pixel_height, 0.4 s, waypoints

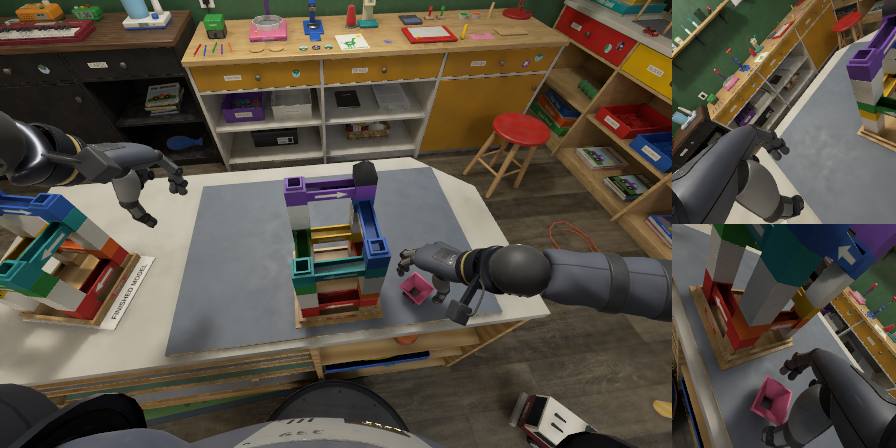R 178 542 250, 0 100 0, -65 0 76, 71, tips 15 3 124, 24 90 126, 6 90 125, -10 40 66, -21 39 60. L -282 340 299, 0 100 0, -25 0 -97, 56, tips 15 -11 125, 24 -83 126, 6 -82 125, -10 -40 66, -22 -39 59. Base. Head 4 53. Camera 611, 0 80 60, 100 0 0

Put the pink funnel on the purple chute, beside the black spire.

R416288041500499500491t500504500i500496500m500496500r500500500l500500500 L163202271500500500501t500500500i500501500m500500500r500500499l500500500 B500500500 E499500
